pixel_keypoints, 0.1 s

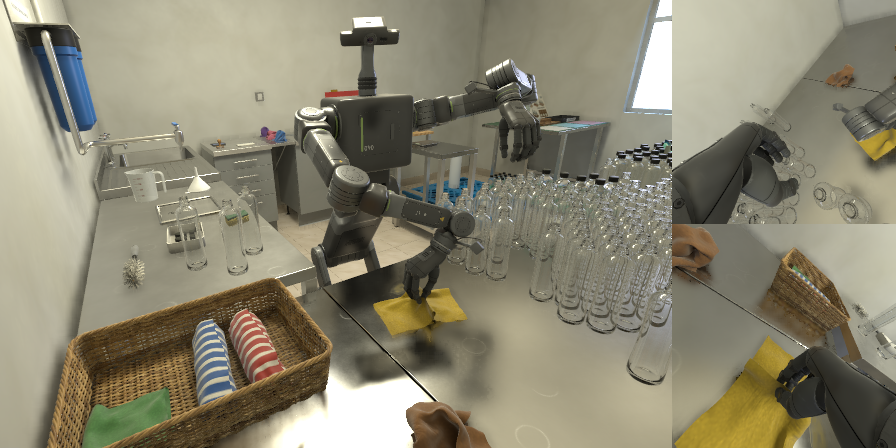R 232 198 965, 2 93 37, -94 15 -32, 0, tips 16 45 122, 22 58 126, 4 57 125, -13 54 122, -27 55 110. L 467 -185 959, 4 92 38, -16 -37 91, 31, tips 15 -24 125, 21 -70 126, 4 -70 126, -13 -71 121, -28 -73 109. Base. Camera 604, -4 -92 -38

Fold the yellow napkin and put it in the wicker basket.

R587550501590607504578612499t498483503i499506500m500508500r500510500l500508500 L679326500665393504679399496t500500500m500500500r500500500l500500500 B500500500
